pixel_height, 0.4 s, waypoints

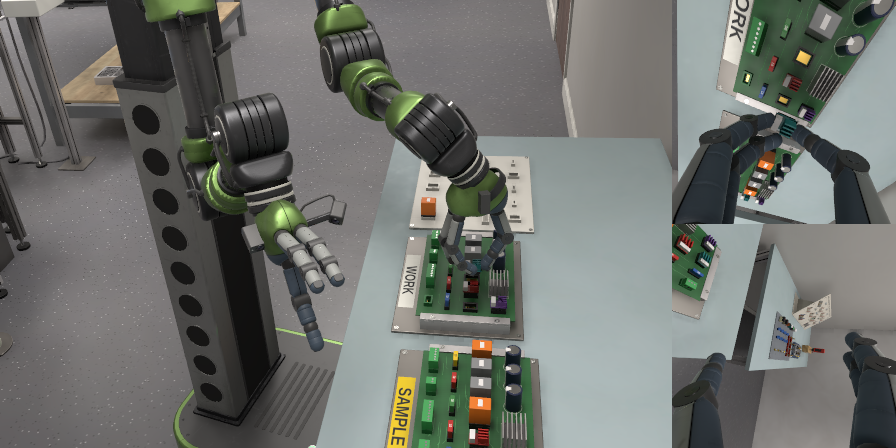R -61 528 638, 37 41 -84, 16 -91 -37, 126, tips 0 -75 146, 12 74 147, -12 74 147. L 162 676 908, -1 99 -12, 99 3 14, 12, tips 0 16 145, 12 -18 147, -12 -8 144. Base. Camera 787, -4 54 84, 100 8 0

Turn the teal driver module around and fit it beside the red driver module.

R318310257i500500500m500500500 L474269097500500500488t500494497i500511496m500500500 B500500500
